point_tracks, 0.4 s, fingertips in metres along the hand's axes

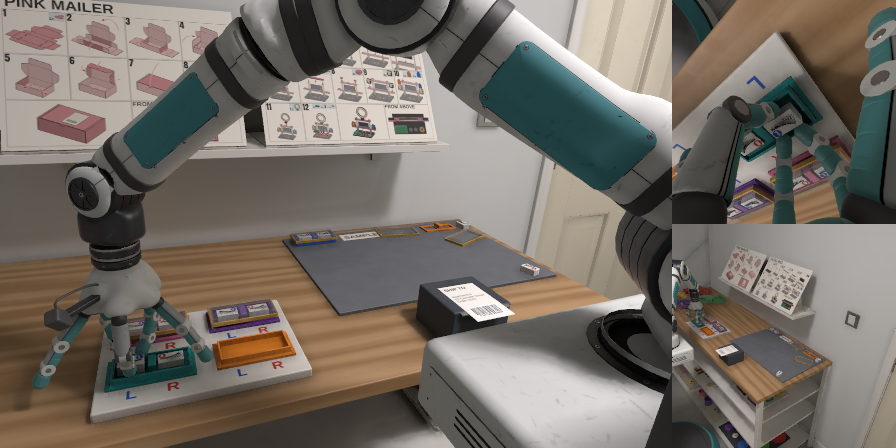R -294 189 637, -4 94 34, -32 -34 89, 25, tips 0 -21 148, 102 -33 138, 11 16 147, -12 17 147, -101 -33 138. Base. Camera 453, 4 -94 -34
0: (119.2, 280.2, 0.596)
1: (128.1, 365.1, 0.617)
2: (131.0, 346.1, 0.657)
3 thumb: (0.000, -0.021, 0.148)
4 index: (0.102, -0.033, 0.138)
5 middle: (0.011, 0.016, 0.147)
6 ring: (-0.012, 0.017, 0.147)
7 little: (-0.101, -0.033, 0.138)
base: (0.000, 0.000, 0.000)

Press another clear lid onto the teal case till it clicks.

0: (119.5, 279.0, 0.595)
1: (128.4, 364.1, 0.616)
2: (131.3, 344.8, 0.657)
3 thumb: (0.000, -0.020, 0.146)
4 index: (0.113, -0.037, 0.129)
5 middle: (0.010, 0.015, 0.146)
7 little: (-0.113, -0.037, 0.129)
